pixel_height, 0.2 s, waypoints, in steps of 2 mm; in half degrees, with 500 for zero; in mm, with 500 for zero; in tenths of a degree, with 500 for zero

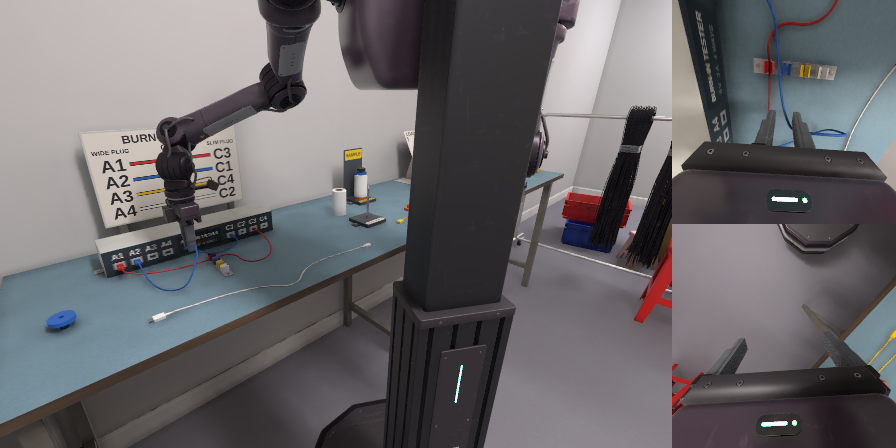R 512 335 1003, 0 100 0, -97 0 23, 110. L -388 368 791, 0 100 1, 65 0 -76, 24. Base. Camera 1230, 0 37 93, 100 1 0

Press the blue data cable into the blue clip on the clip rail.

L189243431500500500476 B500500500
